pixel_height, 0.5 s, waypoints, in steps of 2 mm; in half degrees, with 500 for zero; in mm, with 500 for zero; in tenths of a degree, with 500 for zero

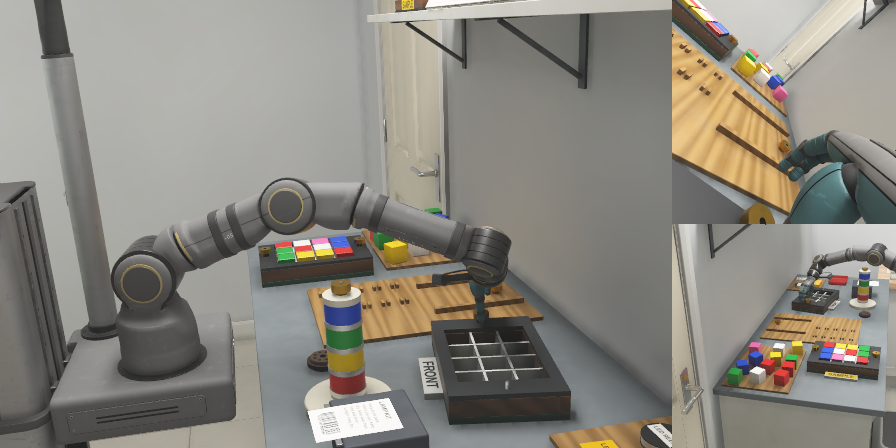R 229 506 1160, 6 96 27, 22 -28 94, 64, tips 12 0 104, 18 77 105, 3 77 105. Base. Camera 1493, -2 28 96, 100 7 0

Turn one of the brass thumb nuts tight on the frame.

R474296494504500499487t501504501i500500500m500500500 B500500500
